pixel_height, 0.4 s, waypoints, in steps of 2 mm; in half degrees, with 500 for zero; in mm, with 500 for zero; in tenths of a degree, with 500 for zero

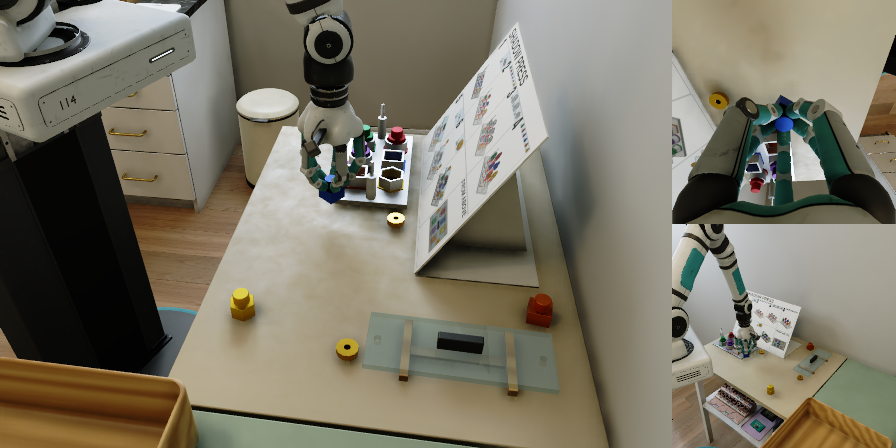R -14 556 821, 0 100 0, -36 0 93, 18, tips 0 -17 146, 16 -5 146, 10 14 146, -10 14 146, -16 -5 146. Base. Camera 1418, -1 62 78, 100 1 0

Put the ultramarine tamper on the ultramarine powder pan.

R347141457500477500486t500512493i483506490m491486491r510486490l517506490 B500500500
